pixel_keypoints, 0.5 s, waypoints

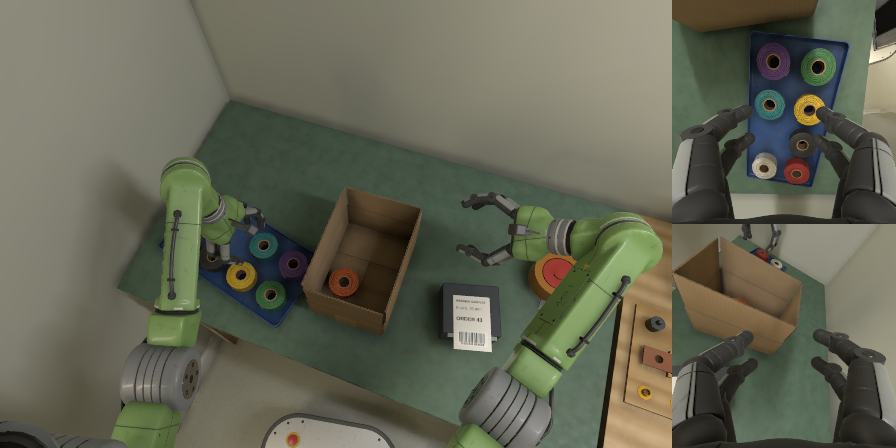R 254 6 852, -70 -9 71, 12 -99 -1, 66, tips 19 -41 147, 18 41 147, -18 41 147, -18 -41 146. L -201 35 981, 19 40 90, -46 84 -27, 71, tips 19 43 147, 18 -43 147, -18 -43 147, -18 43 147. Base. Camera 1901, -6 -43 -90

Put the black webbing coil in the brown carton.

R697514500630539500636467500t500500500i500500500m500500500r500500500 L351501589356558579382510583t500500500i500499500m500500500r500500500 B500500500
